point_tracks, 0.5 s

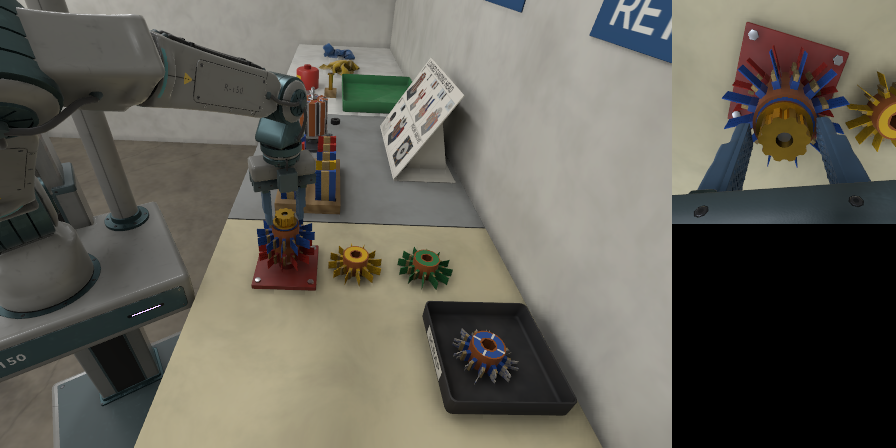R -99 -18 695, -5 80 60, 93 -18 31, 50. Base. Camera 551, 4 -80 -60
0: (280.8, 157.2, 0.624)
1: (265.6, 216.9, 0.685)
2: (301.0, 210.7, 0.706)
base: (0.000, 0.000, 0.000)

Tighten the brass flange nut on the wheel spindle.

0: (280.2, 157.2, 0.624)
1: (277.6, 224.4, 0.668)
2: (288.4, 204.0, 0.723)
